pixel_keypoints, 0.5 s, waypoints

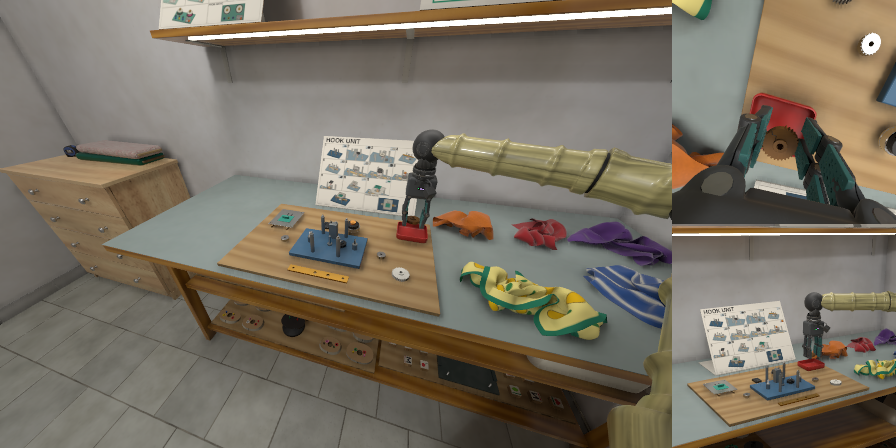R 255 -16 736, 0 85 53, -96 -15 24, 41. Base. Head -7 32. Camera 465, 0 -84 -54

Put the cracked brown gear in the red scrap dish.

R584448517585499518569495514
